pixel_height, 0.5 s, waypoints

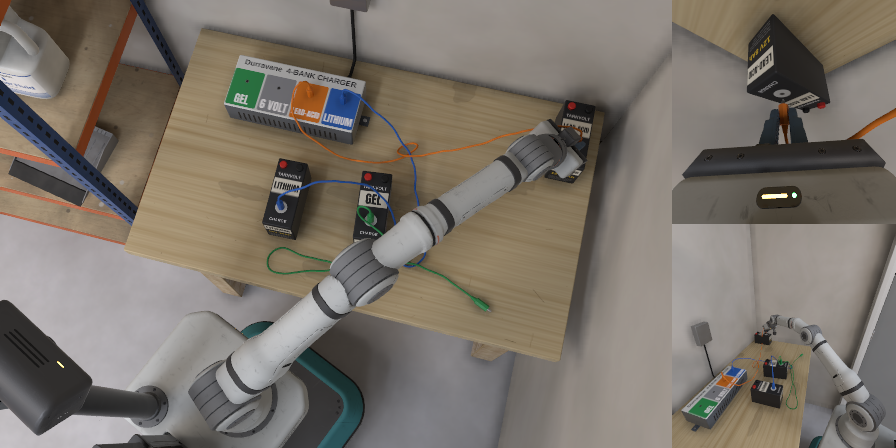R 415 1403 573, 59 69 42, -58 0 82, 14. Base. Camera 1538, -5 96 28, 100 6 0

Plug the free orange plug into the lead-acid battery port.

R572144121500500500486 B500500500
